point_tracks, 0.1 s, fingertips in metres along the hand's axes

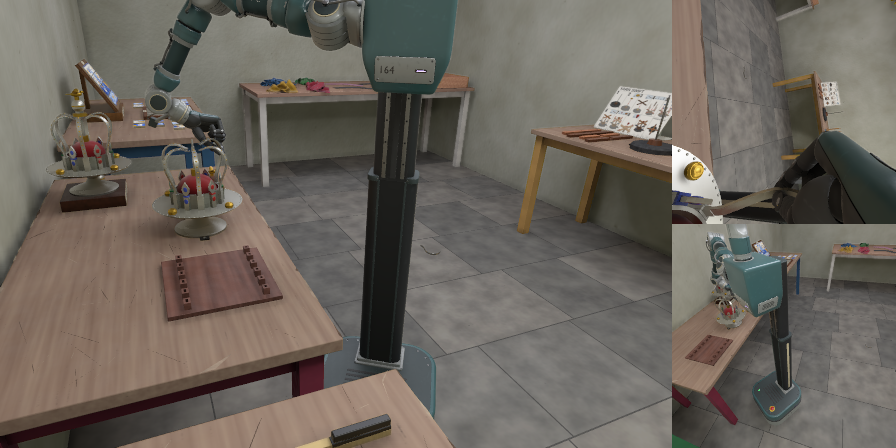R -355 -222 1367, 51 85 13, 50 -41 76, 0, tips 15 44 122, 16 56 126, 6 45 63, -10 43 56, -22 42 51. Base. Camera 1308, 3 -92 -40
0: (196.9, 115.4, 1.352)
1: (216.1, 151.1, 1.360)
2: (220.7, 149.2, 1.375)
3 thumb: (0.015, 0.044, 0.122)
4 index: (0.016, 0.056, 0.126)
5 middle: (0.006, 0.045, 0.063)
6 ring: (-0.010, 0.043, 0.056)
7 little: (-0.022, 0.042, 0.051)
base: (0.000, 0.000, 0.000)

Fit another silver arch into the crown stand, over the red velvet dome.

0: (196.6, 119.1, 1.354)
1: (215.6, 154.8, 1.361)
2: (220.3, 152.9, 1.377)
3 thumb: (0.021, 0.077, 0.101)
4 index: (0.027, 0.009, 0.094)
7 little: (-0.021, 0.041, 0.052)
